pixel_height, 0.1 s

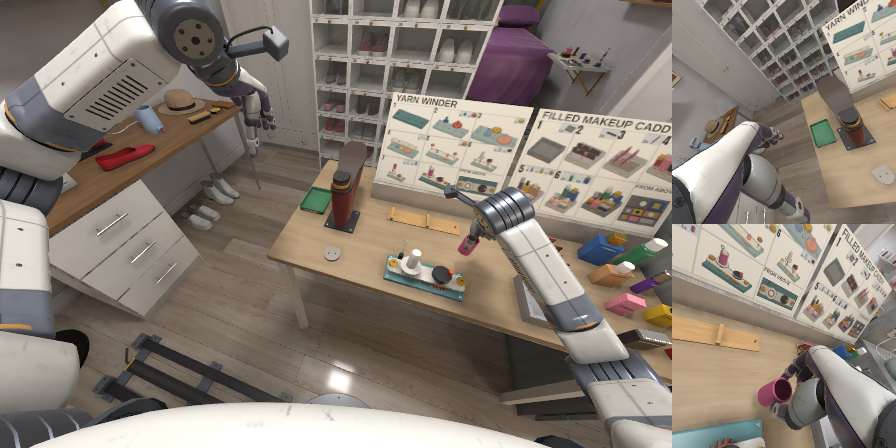R 374 486 376, 0 100 1, 74 -1 67, 18, tips 15 24 124, 15 69 125, 6 45 63, -10 42 56, -22 41 51. L -154 227 449, 0 100 0, -7 0 -100, 96, tips 15 12 123, 21 -106 124, 4 -106 125, -13 -107 122, -28 -104 102. Base. Camera 612, 0 74 67, 100 0 0

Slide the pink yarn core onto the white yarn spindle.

R463235154500503500485t501511497i501489497m500500500r500502499l500500500 L261136385 B500500500
